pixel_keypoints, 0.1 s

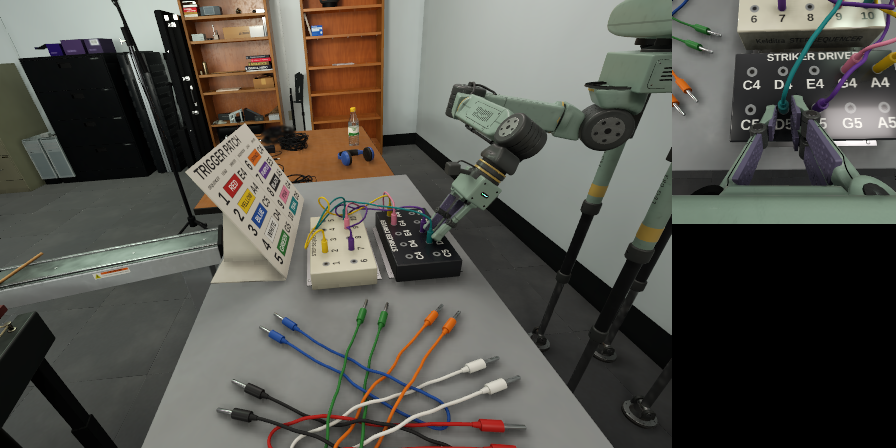R 229 14 707, -54 76 37, -5 -47 88, 18. Base. Camera 447, -6 -87 -49

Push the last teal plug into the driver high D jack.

R637443499604515492596499505 B500500500
